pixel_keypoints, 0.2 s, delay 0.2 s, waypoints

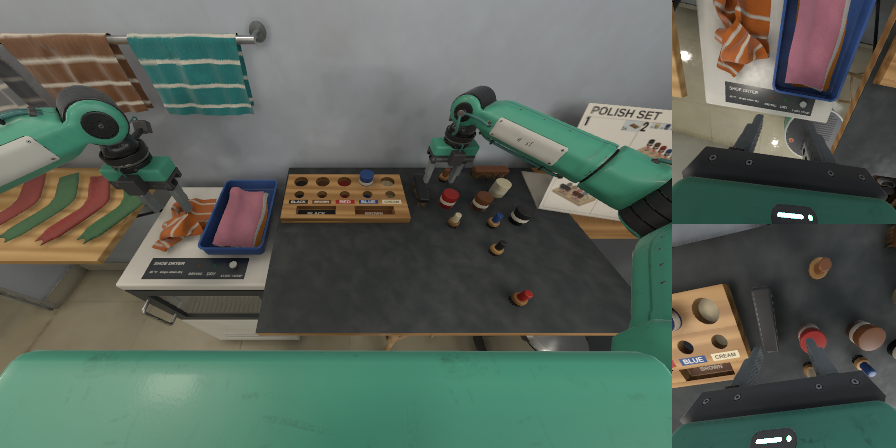R 309 -137 671, 0 61 79, 100 0 0, 64. L -379 -41 515, 0 62 79, 100 0 0, 60. Base. Head 0 52. Camera 1391, 0 -61 -79

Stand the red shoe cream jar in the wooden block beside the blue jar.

R634386500601439500629439499 L299409498353472500318472501 B500500500
